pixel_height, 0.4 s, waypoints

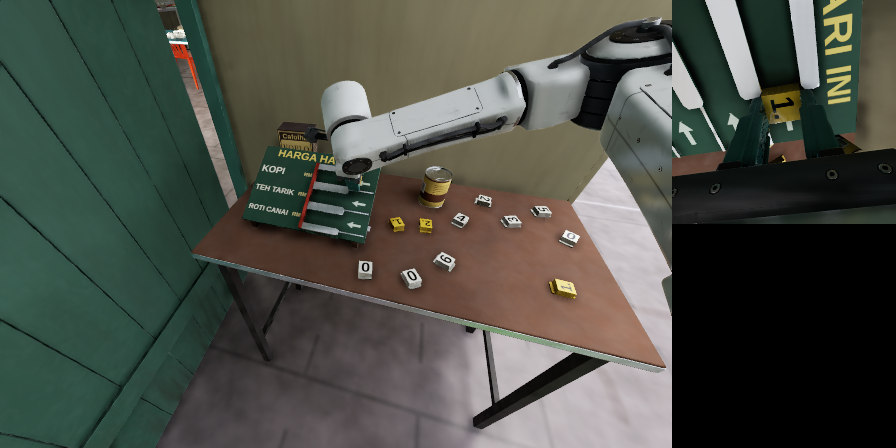R 47 353 539, 14 87 48, 24 -50 83, 31. Base. Head -49 43. Camera 477, 0 68 73, 100 0 0

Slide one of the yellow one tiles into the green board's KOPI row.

R335175124500500500490 B500500500 E501500
